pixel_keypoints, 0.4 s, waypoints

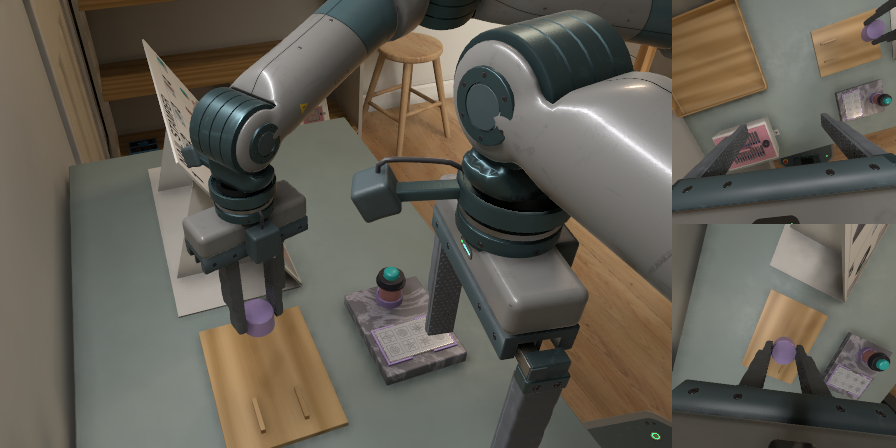R -99 110 733, -1 77 63, 81 -37 46, 40. L 106 130 472, 0 78 63, -19 -62 76, 128. Camera 658, 0 -78 -63

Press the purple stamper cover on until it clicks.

R543435599522555593554531587 L656578502601637501668861501
